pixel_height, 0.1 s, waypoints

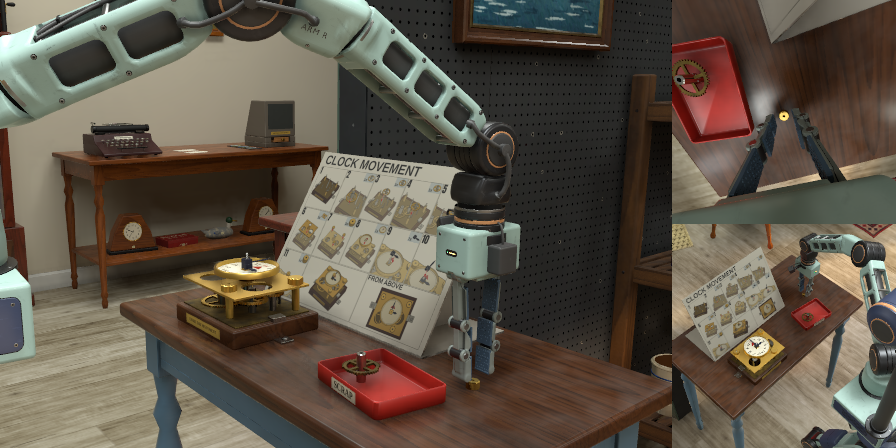R 184 356 891, 1 100 1, 81 -1 59, 30. Base. Camera 395, 0 19 98, 100 -1 0

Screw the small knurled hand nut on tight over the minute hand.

R472363033500502500500 B499499500
